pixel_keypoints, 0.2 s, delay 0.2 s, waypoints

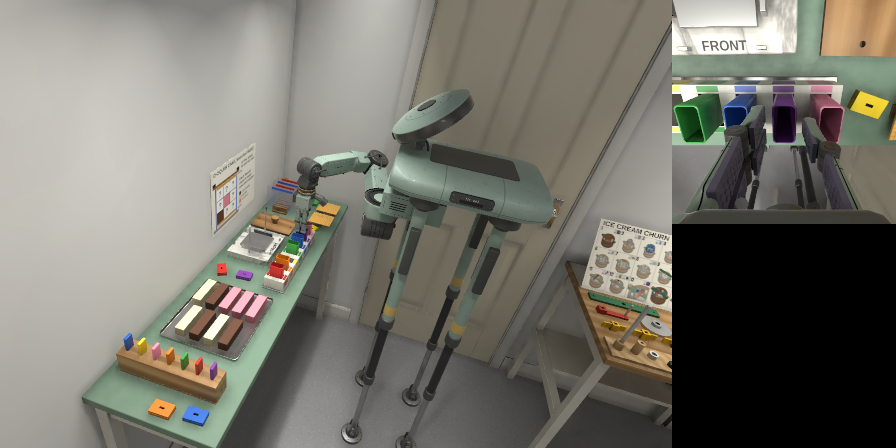R -132 4 1537, -14 84 53, 27 -48 83, 38. Base. Camera 947, 14 -84 -53

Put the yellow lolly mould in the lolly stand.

R468444510461486512468478510 B500499500
